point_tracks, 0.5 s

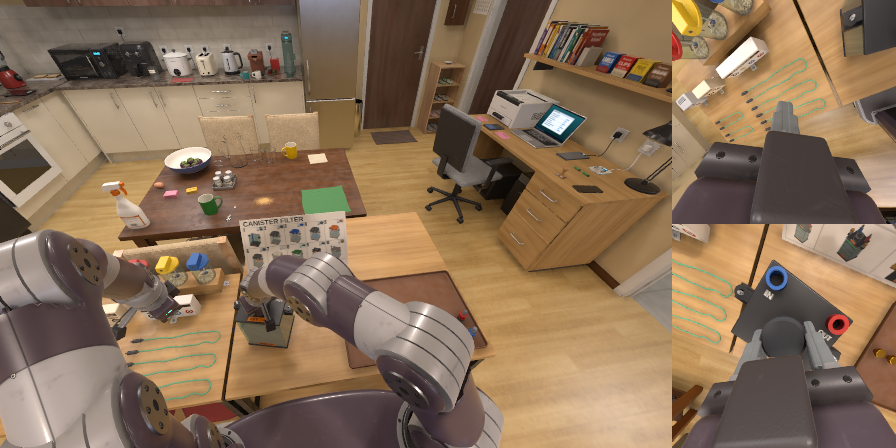R -236 253 788, -22 49 84, 77 -44 46, 55. L -442 231 680, -18 52 83, 80 57 -19, 0. Base. Camera 1689, 0 -72 -69
0: (258.0, 294.2, 0.687)
1: (248.2, 311.3, 0.771)
2: (270.1, 297.1, 0.805)
10: (151.7, 296.5, 0.580)
11: (173.2, 311.4, 0.678)
12: (168.1, 306.7, 0.682)
base: (0.000, 0.000, 0.000)

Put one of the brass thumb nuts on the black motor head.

0: (258.0, 294.5, 0.688)
1: (245.4, 313.6, 0.768)
2: (272.7, 295.8, 0.811)
10: (151.7, 296.4, 0.580)
11: (173.1, 311.4, 0.678)
12: (168.1, 306.6, 0.682)
